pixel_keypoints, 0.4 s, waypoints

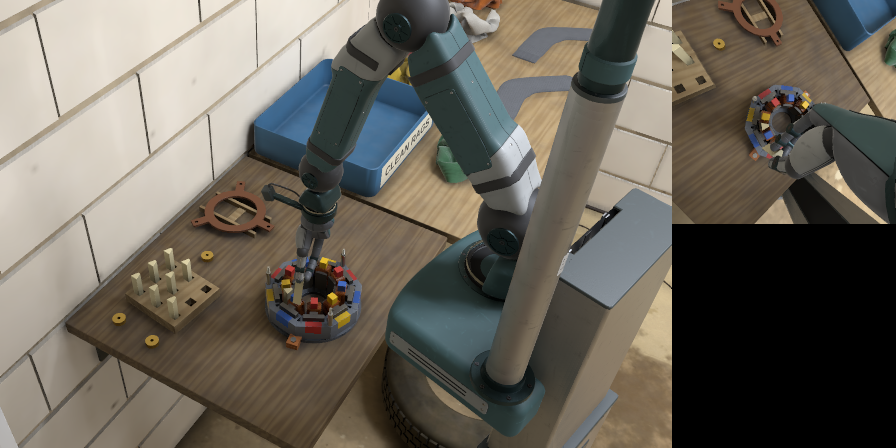R -64 94 1442, -24 96 13, 22 -7 97, 7, tips 15 32 125, 25 53 126, 6 55 125. Base. Camera 1214, 5 -73 -68

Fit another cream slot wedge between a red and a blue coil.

R483490507468583509470580504t501506499i499496499m500498499 B500500500
